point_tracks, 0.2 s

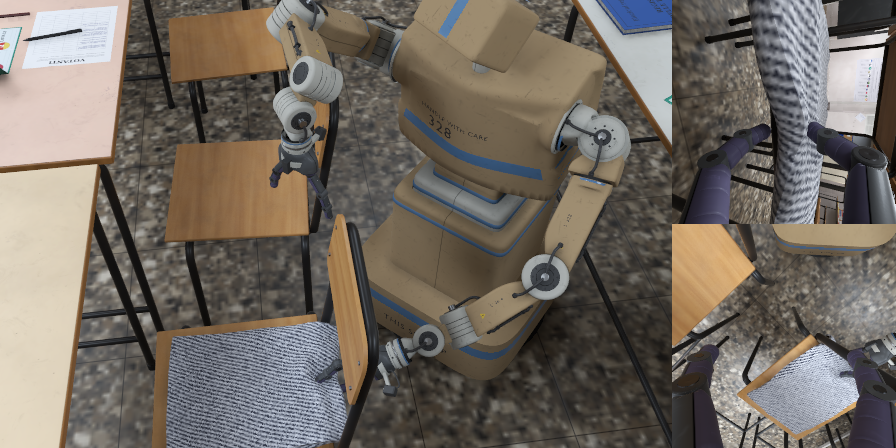R -74 -56 1507, 1 66 75, 79 45 -41, 126, tips 0 -74 146, 0 74 147. L -17 341 1530, -90 42 12, -37 -58 -73, 34, tips 0 30 146, 0 -21 147. Camera 1800, -1 -66 -75
0: (296.9, 154.5, 1.417)
1: (273.6, 181.4, 1.537)
2: (327.3, 211.9, 1.477)
3: (0.000, -0.074, 0.146)
4: (0.000, 0.074, 0.147)
10: (378.3, 360.9, 1.515)
11: (322.3, 377.7, 1.510)
12: (331.9, 388.3, 1.549)
13: (0.000, 0.030, 0.146)
14: (0.000, -0.021, 0.147)

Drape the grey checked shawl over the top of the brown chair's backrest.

0: (296.8, 154.5, 1.417)
1: (273.5, 181.3, 1.537)
2: (327.2, 211.9, 1.477)
10: (379.2, 360.1, 1.513)
11: (324.9, 378.9, 1.515)
12: (331.1, 385.7, 1.540)
13: (0.000, 0.019, 0.144)
14: (0.000, -0.015, 0.144)
